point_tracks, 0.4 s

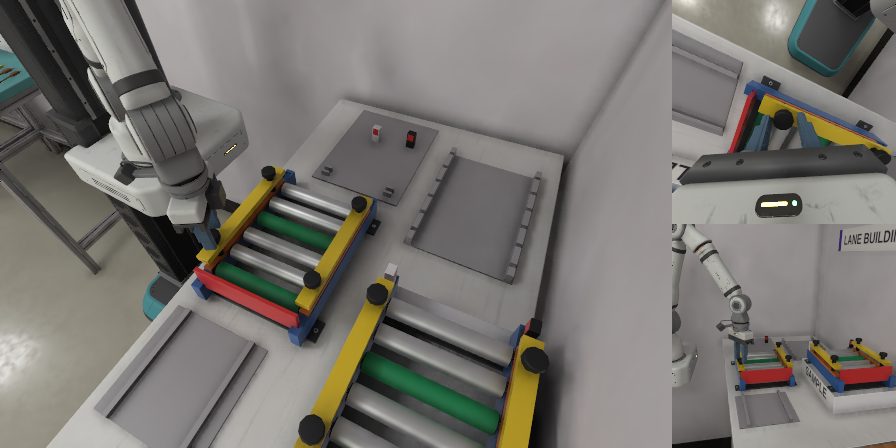R -220 16 669, 3 62 78, -5 -78 63, 37. Base. Camera 1501, -3 -63 -78
0: (187.8, 184.2, 0.575)
1: (207.9, 245.2, 0.651)
2: (212.7, 219.7, 0.687)
base: (0.000, 0.000, 0.000)

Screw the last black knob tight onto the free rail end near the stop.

0: (187.9, 184.5, 0.575)
1: (222.0, 239.2, 0.659)
2: (198.7, 225.8, 0.679)
